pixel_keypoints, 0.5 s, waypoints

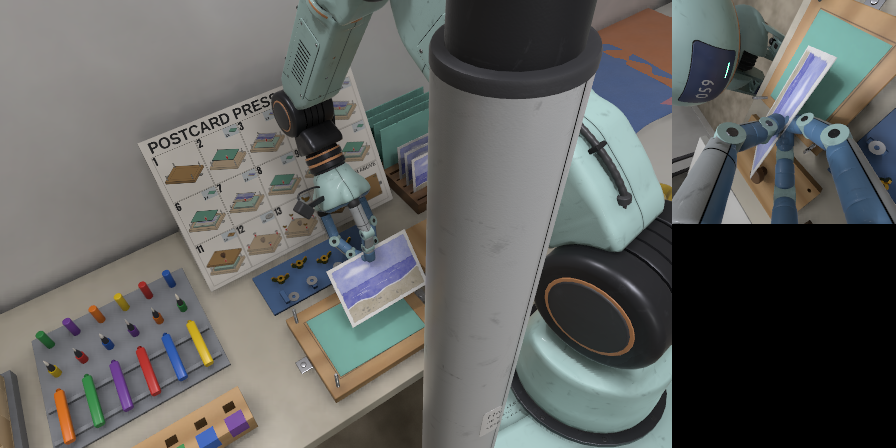R 50 47 815, 40 90 18, -33 -4 94, 0, tips 0 -7 147, 6 5 147, -6 5 146. Base. Camera 1559, -8 -66 -75

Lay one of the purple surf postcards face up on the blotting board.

R479482526512580514508580514t500512493i488491491m513491491 B500500500
